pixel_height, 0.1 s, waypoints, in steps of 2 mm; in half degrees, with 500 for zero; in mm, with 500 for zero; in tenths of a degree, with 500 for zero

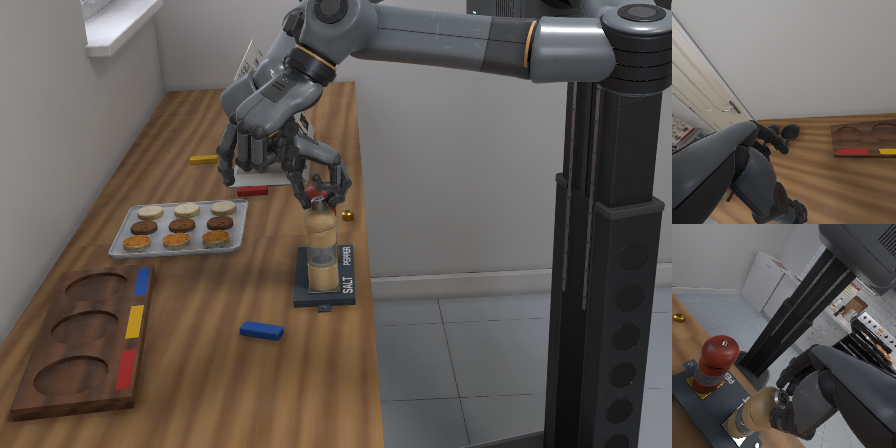R -62 575 1401, 1 100 0, 97 -1 22, 28, tips 17 25 123, 26 69 125, 6 69 124, -13 40 66. L -119 389 1058, -12 98 17, 77 -1 63, 46, tips 17 -4 124, 27 -88 125, 6 -44 75, -13 -40 66. Base. Camera 1610, -2 41 91, 100 6 0

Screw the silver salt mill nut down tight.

R317199517500501500494t500504500i499494499m500496500r500500500 L259169611500501500499t500500500i500500500m500500500r500500499 B500500500
